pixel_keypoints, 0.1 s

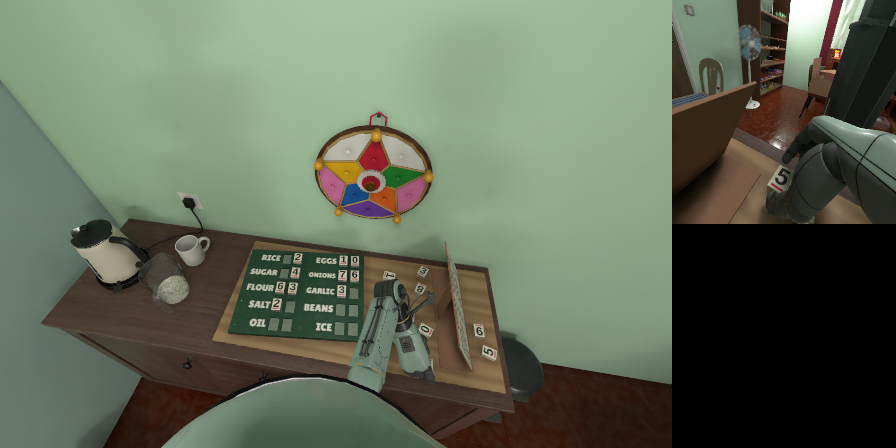R 269 407 878, 47 58 66, 0 75 -66, 31, tips 20 22 148, 20 91 150, 8 53 89, -13 49 80. Base. Head -16 49. Camera 968, 0 -66 -75

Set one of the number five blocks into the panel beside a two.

R579689506588692508593723502t500500500i500499500m500500500r500500500 B500500500
